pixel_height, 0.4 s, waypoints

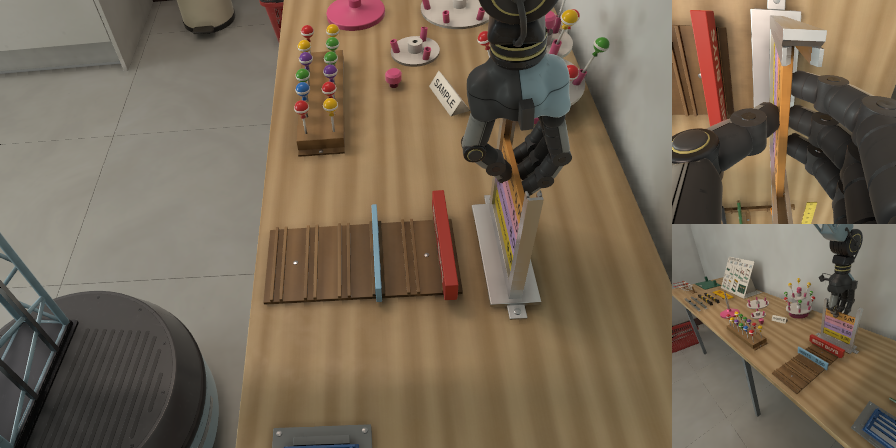R 177 594 596, 9 100 0, 100 -9 0, 1, tips 0 -14 175, 30 11 177, 0 11 178, -30 11 178. Camera 762, -7 75 65, 100 10 0

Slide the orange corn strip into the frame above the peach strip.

R513164169500500500504t500498500i500502500m500502500r500502499
